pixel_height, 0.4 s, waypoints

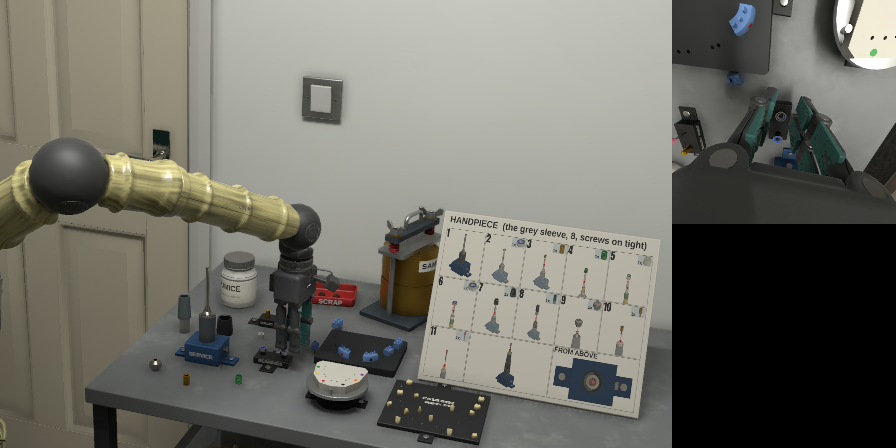R -41 833 1654, 0 100 -1, -43 -1 -90, 27. Base. Camera 896, 2 34 94, 100 -5 0

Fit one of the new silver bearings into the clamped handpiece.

R291346045 B500500500
